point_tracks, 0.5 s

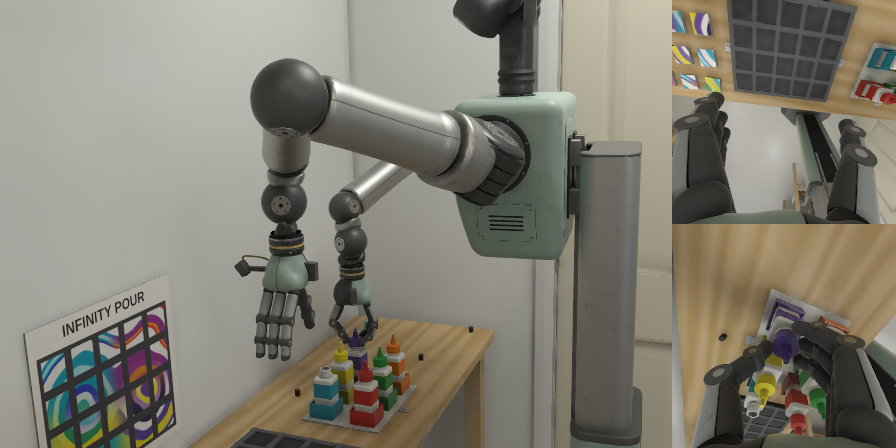R 44 268 1801, 4 98 20, 100 -5 1, 27, tips 0 -21 144, 23 18 145, 0 24 147, -23 17 145. L -76 191 1310, 4 98 20, 37 -20 91, 126, tips 0 76 145, 23 -74 147, 0 -74 147, -23 -74 147. Base. Camera 1575, -4 -98 -20
0: (351.8, 287.3, 1.777)
1: (343.8, 336.4, 1.801)
2: (363.6, 335.5, 1.801)
3: (0.000, -0.021, 0.144)
4: (0.023, 0.018, 0.145)
5: (0.000, 0.024, 0.147)
6: (-0.023, 0.017, 0.145)
10: (286.9, 266.3, 1.286)
11: (307.9, 320.0, 1.377)
12: (272.0, 348.4, 1.244)
13: (0.000, 0.076, 0.145)
14: (0.023, -0.074, 0.147)
15: (0.000, -0.074, 0.147)
16: (-0.023, -0.074, 0.147)
base: (0.000, 0.000, 0.000)

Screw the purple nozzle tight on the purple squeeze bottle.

0: (352.3, 287.5, 1.779)
1: (351.3, 334.0, 1.817)
2: (357.3, 338.1, 1.788)
3: (0.000, -0.015, 0.142)
5: (0.000, 0.014, 0.145)
6: (-0.023, 0.018, 0.145)
10: (287.0, 266.3, 1.286)
11: (307.9, 320.0, 1.377)
12: (272.0, 348.4, 1.244)
